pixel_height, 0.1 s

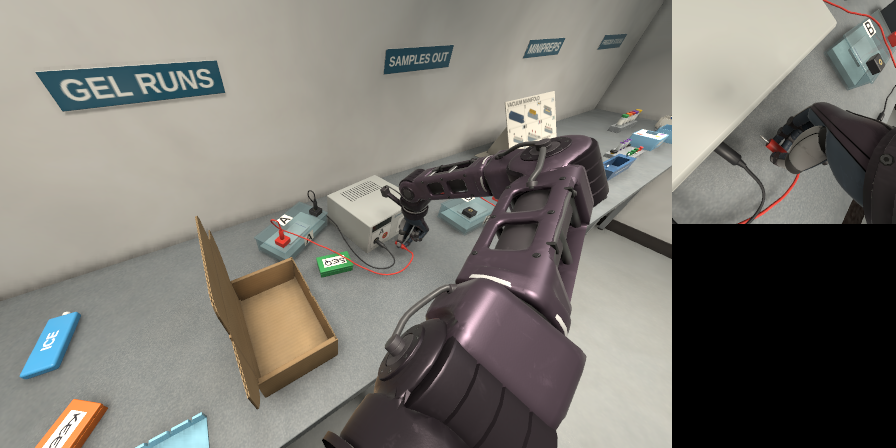R 190 497 494, -31 90 -30, 69 44 58, 8, tips 12 27 104, 20 48 105, 5 48 105, -9 36 47, -18 35 42. Base. Head -50 40. Camera 543, 0 65 76, 100 0 0

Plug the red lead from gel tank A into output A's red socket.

R397241043500500500492t500511497i499495498m500494497r500500500l500500500 B500500500
